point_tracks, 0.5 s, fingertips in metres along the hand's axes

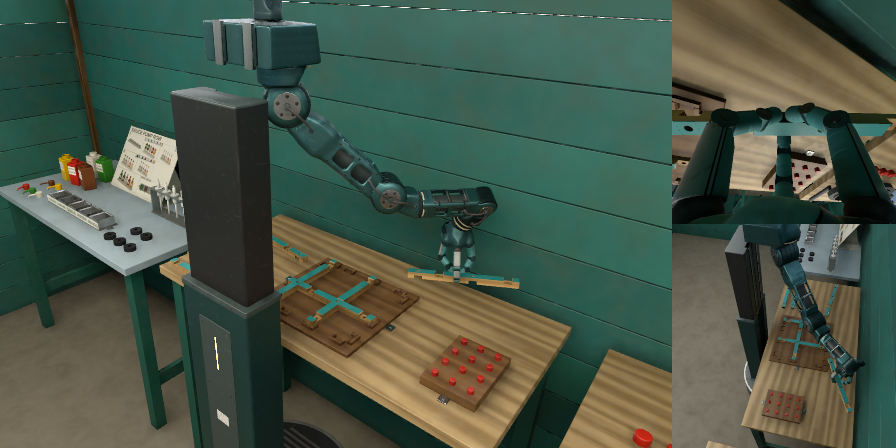R 351 145 1456, 6 94 33, 73 19 -66, 16, tips 0 -11 147, 9 5 149, -23 14 153. Base. Camera 836, 2 -90 -43
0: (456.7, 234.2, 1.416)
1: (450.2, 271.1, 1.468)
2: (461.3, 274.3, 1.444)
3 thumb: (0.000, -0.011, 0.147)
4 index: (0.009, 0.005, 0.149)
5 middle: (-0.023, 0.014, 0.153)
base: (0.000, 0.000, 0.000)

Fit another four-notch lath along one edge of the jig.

0: (416.8, 226.9, 1.472)
1: (411.6, 262.0, 1.526)
2: (415.9, 264.9, 1.508)
3 thumb: (0.000, -0.005, 0.144)
4 index: (-0.009, -0.005, 0.136)
5 middle: (0.006, -0.003, 0.135)
